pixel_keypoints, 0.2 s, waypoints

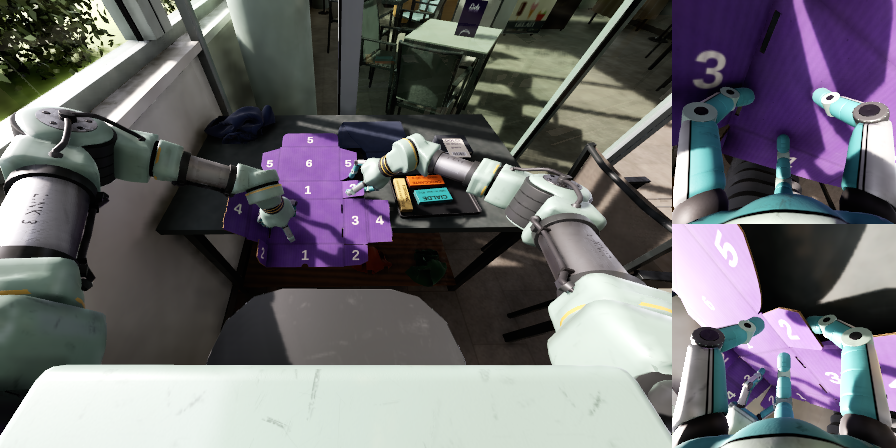R 64 -131 752, -50 18 85, 27 96 -5, 52, tips 0 -34 147, 30 17 147, -29 17 147. L -163 3 716, -1 36 93, 50 -81 31, 74, tips 0 45 147, 39 -23 146, -38 -23 146. Base. Camera 1403, 0 -58 -81

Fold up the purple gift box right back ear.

R532408456509420470515447466t500500501i499500500m499500500 L440480519457487514442518520t500503501i498503502m498505503 B500500500
